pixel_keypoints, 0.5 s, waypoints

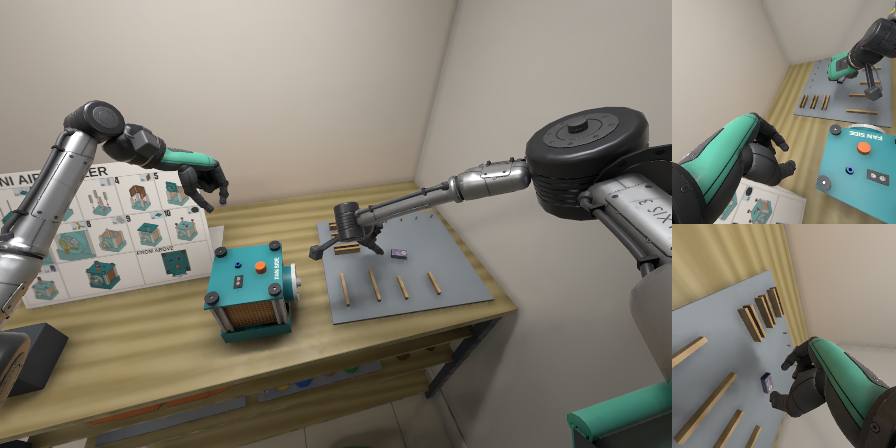R 106 53 697, 60 56 58, -22 -58 78, 23, tips 15 21 124, 15 73 125, 7 44 74, -10 40 66, -22 39 60. L -255 -45 559, 13 79 59, -59 54 -60, 6, tips 15 -32 124, 16 -63 125, 7 -43 74, -9 -40 66, -22 -39 59. Base. Head -14 41. Camera 609, 1 -74 -68

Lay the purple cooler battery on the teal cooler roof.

R532494612560540576558521577t500500500i500500500m500500500r500500500l500500500 L353385501373472497385461504t500500500i500500500m499500500r500500500l501500499 B500500500 E500500
